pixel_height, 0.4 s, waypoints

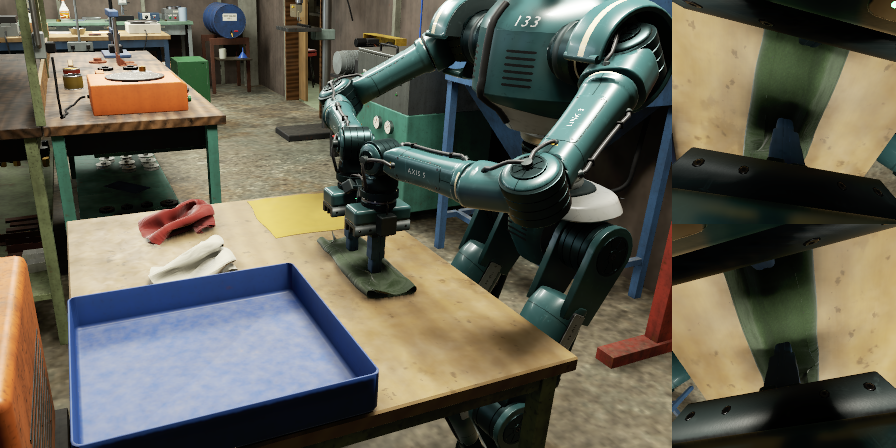R 40 492 1127, 0 100 0, -91 0 -40, 0. L 80 492 1028, -2 100 0, 92 2 39, 0. Base. Camera 518, 1 37 93, 100 -2 0

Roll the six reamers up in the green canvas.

R356244023500500499500 L379265024500500498501 B500500500
